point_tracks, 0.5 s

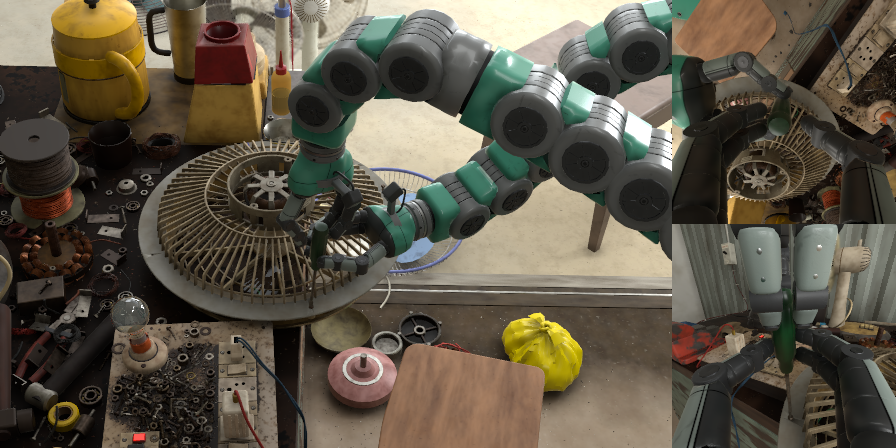R -22 41 1412, -87 29 -40, -49 -62 61, 18, tips 0 -18 145, 12 17 147, -12 18 147. L -27 10 1380, -6 73 69, -84 33 -43, 33, tips 0 26 145, 12 -25 146, -12 -25 146. Camera 1163, 3 -74 -67
0: (390.3, 227.3, 1.460)
1: (326.0, 260.2, 1.400)
2: (313.4, 243.3, 1.424)
3: (0.000, -0.018, 0.145)
4: (0.012, 0.017, 0.147)
5: (-0.012, 0.018, 0.147)
10: (320.2, 164.9, 1.298)
11: (299.4, 236.6, 1.369)
12: (331.6, 223.9, 1.392)
13: (0.000, 0.026, 0.145)
14: (0.012, -0.025, 0.146)
15: (-0.012, -0.025, 0.146)

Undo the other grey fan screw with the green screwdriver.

0: (390.3, 227.2, 1.460)
1: (323.6, 256.9, 1.405)
2: (315.8, 246.5, 1.419)
3: (0.000, -0.004, 0.139)
4: (0.012, 0.005, 0.143)
5: (-0.012, 0.004, 0.142)
10: (320.8, 164.0, 1.300)
11: (297.6, 226.6, 1.384)
12: (335.0, 232.0, 1.380)
